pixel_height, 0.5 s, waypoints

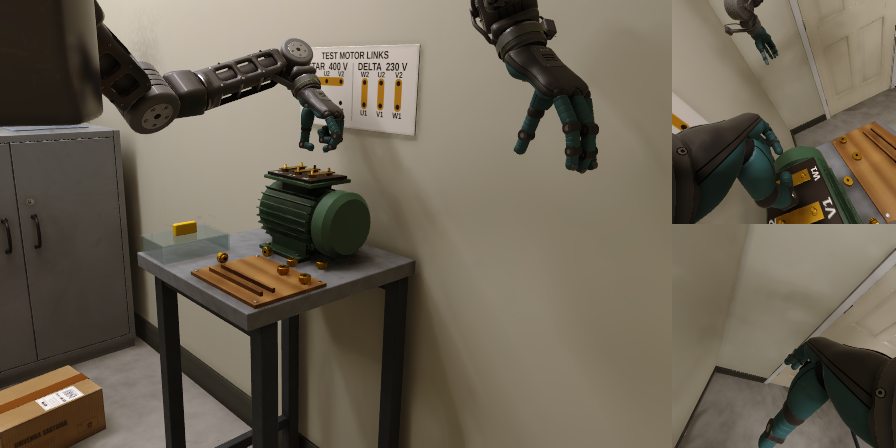R 288 93 733, 2 100 4, 41 3 -91, 96, tips 15 -12 123, 21 106 124, 4 106 125, -13 107 122. L -33 158 1149, -4 99 -13, -75 6 66, 16, tips 17 -25 106, 17 -69 108, 7 -43 74, -10 -40 66. Base. Camera 370, 1 26 97, 100 -2 0

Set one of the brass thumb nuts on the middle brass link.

R551152277 L317152214500500500520t502519516i497478516m500499499r500499499 B500500500
